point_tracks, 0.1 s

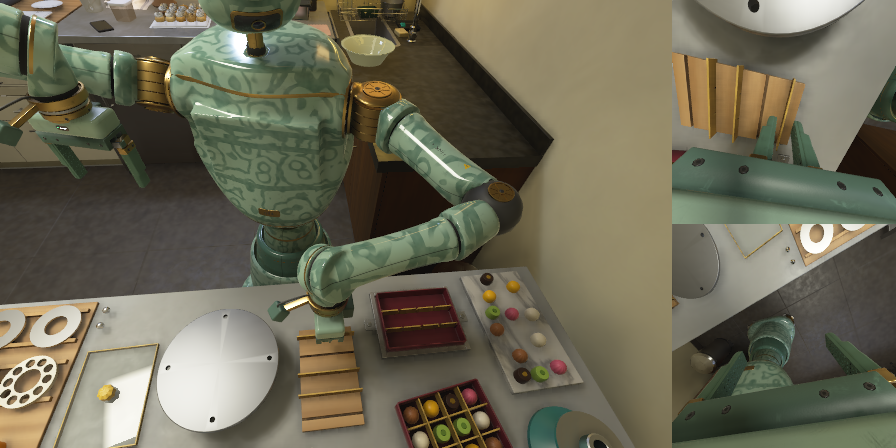R -397 -87 552, -4 66 75, -99 -14 7, 110. L -19 209 623, -4 66 75, -11 -75 65, 22. Base. Camera 659, 4 -66 -75
0: (67.7, 110.2, 0.461)
1: (143.8, 178.3, 0.547)
2: (74.7, 168.8, 0.557)
10: (326.5, 299.4, 0.533)
11: (324.3, 318.1, 0.637)
12: (326.2, 338.4, 0.610)
base: (0.000, 0.000, 0.000)

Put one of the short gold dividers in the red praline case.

0: (67.9, 110.2, 0.461)
1: (143.9, 178.3, 0.547)
2: (74.8, 168.8, 0.557)
10: (326.9, 303.0, 0.542)
11: (324.7, 320.8, 0.646)
12: (326.5, 340.9, 0.619)
